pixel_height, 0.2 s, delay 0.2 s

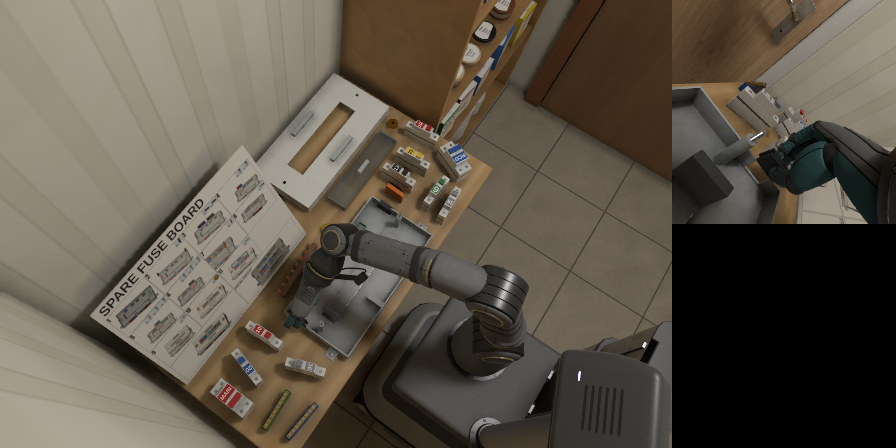R -49 1237 275, -23 97 -12, -52 -22 -83, 7, tips 13 31 103, 19 50 105, 6 51 105. Base. Camera 1290, 2 93 37, 100 -3 0

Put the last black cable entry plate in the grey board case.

R297316060510501514493t501515494i499492497m499493497 B500500500
